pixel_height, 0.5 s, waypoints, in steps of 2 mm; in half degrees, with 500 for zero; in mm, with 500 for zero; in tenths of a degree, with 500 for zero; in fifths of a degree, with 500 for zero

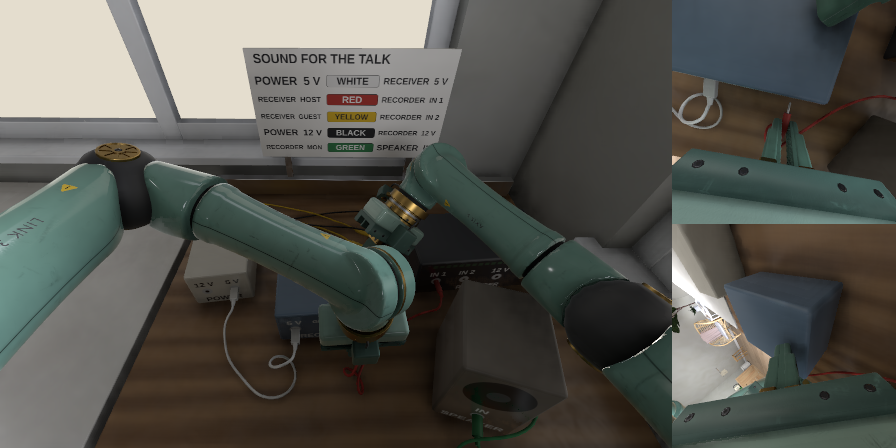R 33 431 323, -60 70 -40, 70 70 18, 0. L 34 478 208, 0 99 12, 100 0 7, 9. Base. Head 13 45. Camera 1312, 0 70 71, 100 0 0

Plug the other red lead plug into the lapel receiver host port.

R354273436500500499500 L356347414500500500492 B500500500
